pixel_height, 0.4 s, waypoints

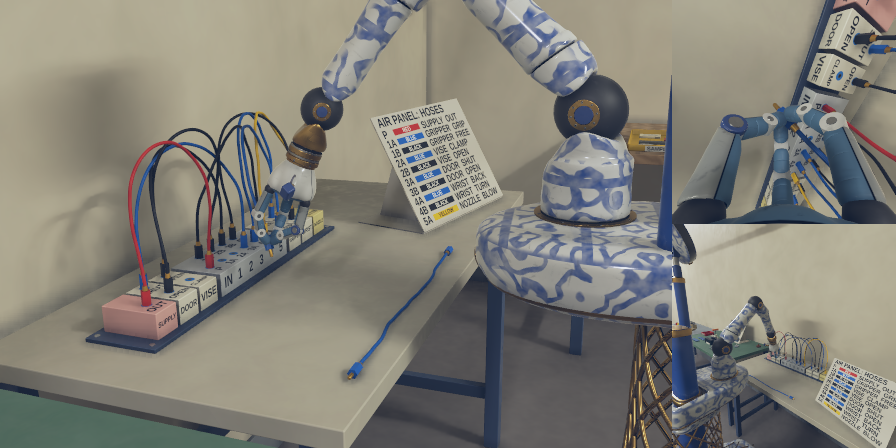R -128 405 1334, -39 92 1, -76 -33 56, 2, tips 0 -5 141, 11 2 144, -11 2 144. Base. Camera 530, -1 27 96, 100 3 0

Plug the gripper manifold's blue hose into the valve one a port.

R246232117542489532505t500511493i475492483m525491483 B500500500
